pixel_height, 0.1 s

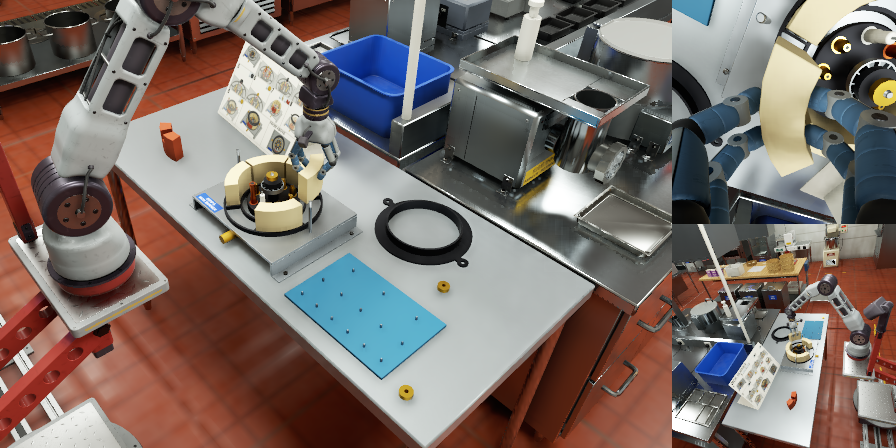R -29 825 1174, -2 100 0, -95 -2 30, 27, tips 18 -21 145, 18 22 146, -18 23 146, -18 -21 145. Base. Camera 1012, 2 65 76, 100 -3 0

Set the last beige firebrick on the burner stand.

R313180150500499499485t500536479i500449465m500450466r500549467 B500500500
